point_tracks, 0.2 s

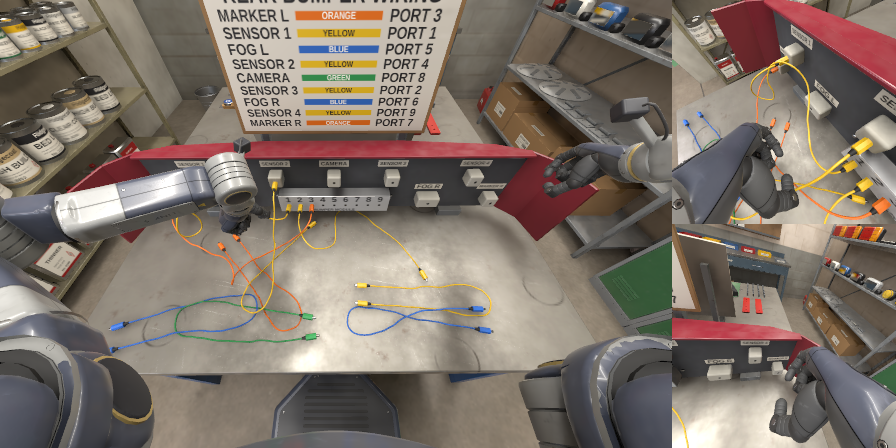R 436 -85 495, -33 42 84, 49 -69 54, 16, tips 17 25 106, 17 68 107, 7 44 74, -10 40 66, -21 39 59. L -205 -13 611, 35 30 89, 94 -11 -33, 15, tips 17 -26 106, 17 -68 108, 7 -44 74, -10 -40 66, -21 -39 60. Base. Head 0 52. Camera 1439, 0 -61 -79
0: (618.6, 142.0, 0.393)
1: (541.5, 187.7, 0.485)
2: (541.9, 177.7, 0.504)
3: (0.017, 0.025, 0.106)
4: (0.017, 0.068, 0.107)
5: (0.007, 0.044, 0.074)
6: (-0.010, 0.040, 0.066)
7: (-0.021, 0.039, 0.059)
10: (219.9, 200.4, 0.504)
11: (261.7, 217.2, 0.605)
12: (250.5, 218.8, 0.617)
13: (0.017, -0.026, 0.106)
14: (0.017, -0.068, 0.108)
15: (0.007, -0.044, 0.074)
16: (-0.010, -0.040, 0.066)
17: (-0.021, -0.039, 0.060)
base: (0.000, 0.000, 0.000)
head: (-0.002, 0.908)

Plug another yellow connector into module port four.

0: (618.6, 142.0, 0.394)
1: (541.5, 187.7, 0.485)
2: (541.9, 177.7, 0.504)
5: (0.007, 0.044, 0.073)
10: (217.0, 223.2, 0.501)
11: (256.1, 237.8, 0.606)
12: (244.7, 237.0, 0.616)
head: (-0.005, 0.907)
